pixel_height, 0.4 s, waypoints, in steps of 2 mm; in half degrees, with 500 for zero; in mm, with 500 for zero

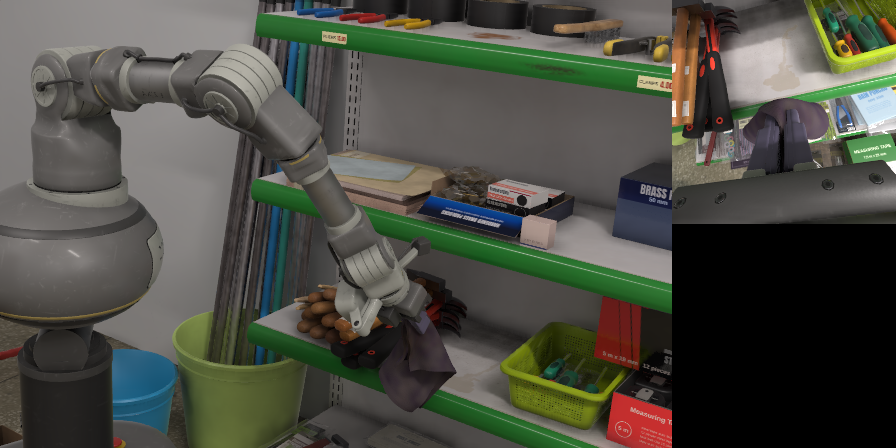R 176 663 1530, 45 70 56, 78 0 -62, 9. Camera 1293, 2 31 95, 100 -5 0

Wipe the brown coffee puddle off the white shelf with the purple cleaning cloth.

done
